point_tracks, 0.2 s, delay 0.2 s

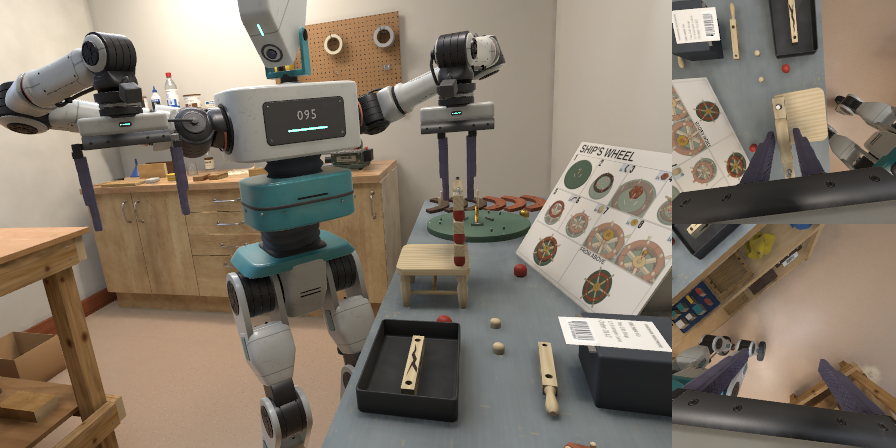R -330 -15 750, 9 96 25, -87 20 -44, 128. L 236 -60 849, 9 96 25, -96 2 27, 34. Base. Camera 392, -9 -96 -25
0: (127.4, 143.1, 0.720)
1: (186.4, 206.1, 0.783)
2: (93.7, 222.6, 0.717)
10: (455.8, 129.1, 0.819)
11: (442.8, 192.7, 0.856)
12: (471.6, 191.6, 0.842)
base: (0.000, 0.000, 0.000)

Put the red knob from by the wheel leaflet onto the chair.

0: (127.3, 143.1, 0.720)
1: (186.3, 206.1, 0.783)
2: (93.6, 222.5, 0.717)
10: (455.4, 119.9, 0.815)
11: (441.1, 184.3, 0.853)
12: (472.9, 182.9, 0.837)
